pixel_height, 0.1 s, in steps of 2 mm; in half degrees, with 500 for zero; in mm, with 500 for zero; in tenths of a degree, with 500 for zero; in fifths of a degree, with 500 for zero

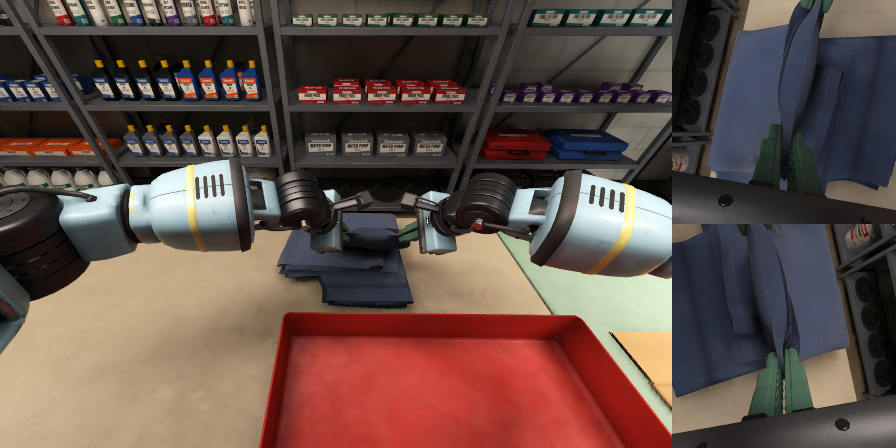R 154 394 430, -35 79 51, 1 -55 84, 5. L 17 393 432, 35 79 50, 0 54 -84, 8. Base. Head 0 40. Camera 1350, 0 64 77, 100 0 0

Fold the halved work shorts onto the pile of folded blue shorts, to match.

R404245470494500500495 L342244470494500500497 B500500500
